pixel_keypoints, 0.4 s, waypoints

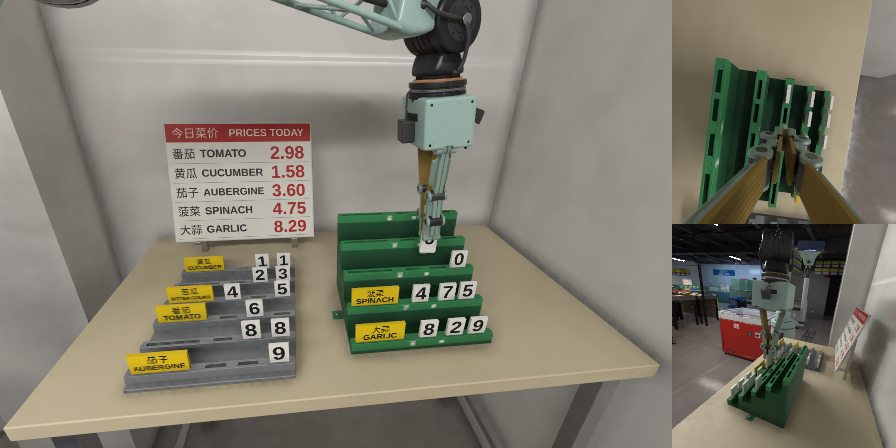R 181 7 638, 7 90 42, 12 41 -90, 5. Base. Camera 456, 1 -91 -41

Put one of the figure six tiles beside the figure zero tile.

R606433524602517519605524528 B500500500
